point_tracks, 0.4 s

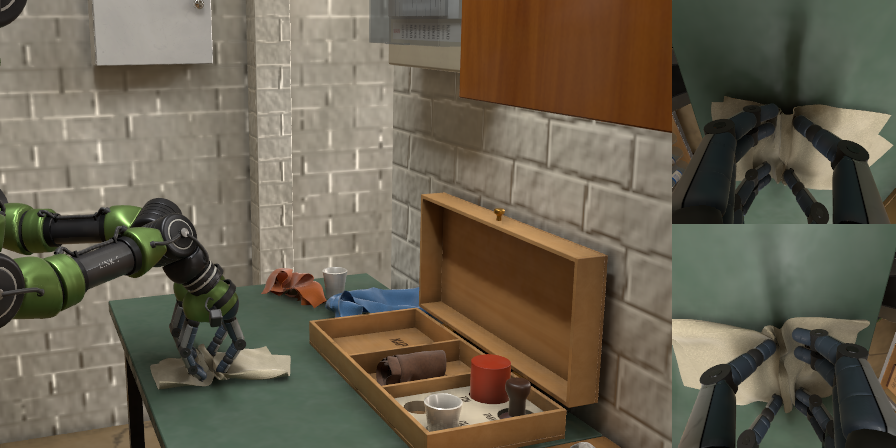R -208 240 1466, -3 97 23, -94 5 -32, 18, tips 0 -17 145, 12 17 146, -12 18 146. L -237 218 1552, -2 98 20, 94 -5 32, 18, tips 0 19 145, 12 -15 147, -12 -17 146. Base. Camera 586, 0 -97 -23
0: (209.8, 298.4, 1.438)
1: (221.3, 366.0, 1.472)
2: (198.8, 368.4, 1.460)
3: (0.000, -0.017, 0.145)
4: (0.012, 0.017, 0.146)
5: (-0.012, 0.018, 0.146)
10: (198.9, 281.4, 1.527)
11: (210.6, 346.2, 1.558)
12: (189.3, 348.3, 1.545)
13: (0.000, 0.019, 0.145)
14: (0.012, -0.015, 0.147)
15: (-0.012, -0.017, 0.146)
base: (0.000, 0.000, 0.000)

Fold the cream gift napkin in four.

0: (210.3, 268.5, 1.416)
1: (229.7, 335.5, 1.456)
2: (200.1, 340.3, 1.440)
3: (0.000, -0.023, 0.145)
4: (0.012, 0.023, 0.146)
5: (-0.012, 0.022, 0.146)
10: (195.8, 250.0, 1.525)
11: (215.1, 314.2, 1.558)
12: (187.5, 318.3, 1.542)
13: (0.000, 0.024, 0.146)
14: (0.012, -0.023, 0.147)
15: (-0.012, -0.023, 0.146)
